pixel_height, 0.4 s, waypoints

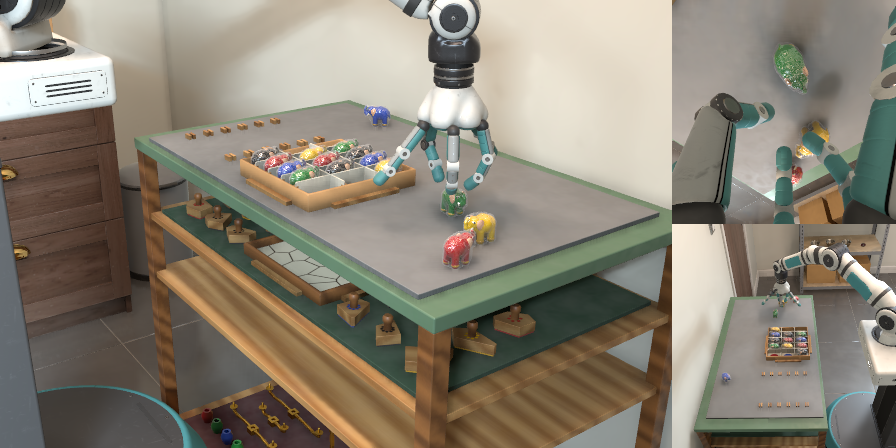R 177 433 1233, 2 100 0, 51 -1 -86, 42, tips 0 -29 146, 113 -37 129, 17 23 146, -17 23 147, -109 -35 133. Base. Camera 522, 0 38 92, 100 0 0

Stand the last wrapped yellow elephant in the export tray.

R484197077500498499499t500500500i500500500m500500500r500500500l497499497 B500500500
